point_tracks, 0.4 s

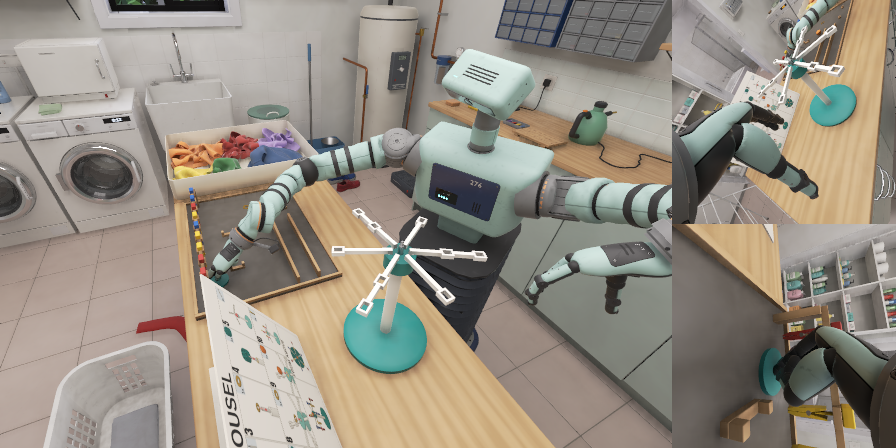R -312 141 840, -49 62 62, -45 43 -78, 0, tips 18 37 68, 15 40 104, 5 37 63. L 323 105 437, -2 81 59, 97 15 -17, 81, tips 13 10 103, 18 -89 104, 3 -90 105. Base. Camera 647, 2 -80 -60
0: (229.6, 250.9, 0.766)
1: (219.5, 274.5, 0.848)
2: (213.9, 278.7, 0.832)
3: (0.018, 0.037, 0.068)
4: (0.015, 0.040, 0.104)
5: (0.005, 0.037, 0.063)
10: (618.9, 230.1, 0.366)
11: (611.6, 306.6, 0.428)
12: (531.1, 292.6, 0.445)
13: (0.013, 0.010, 0.103)
14: (0.018, -0.089, 0.104)
15: (0.003, -0.090, 0.105)
base: (0.000, 0.000, 0.000)

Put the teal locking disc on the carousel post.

0: (237.3, 251.8, 0.768)
1: (226.5, 275.2, 0.850)
2: (221.0, 279.4, 0.834)
4: (0.015, 0.039, 0.104)
5: (0.005, 0.036, 0.063)
10: (619.2, 230.1, 0.366)
11: (612.0, 306.6, 0.428)
12: (531.4, 292.6, 0.445)
